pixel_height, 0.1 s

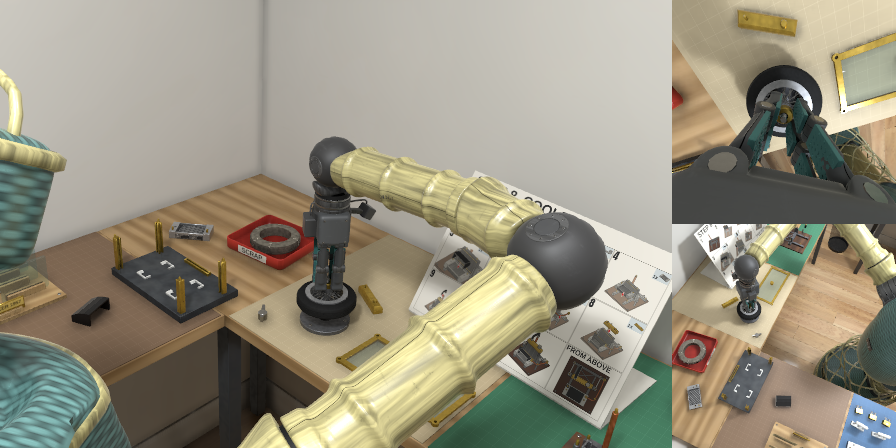R 27 721 1154, 0 100 0, 17 0 -99, 18. Camera 820, 3 47 88, 100 -6 0

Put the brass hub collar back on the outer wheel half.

R327277096500500500519
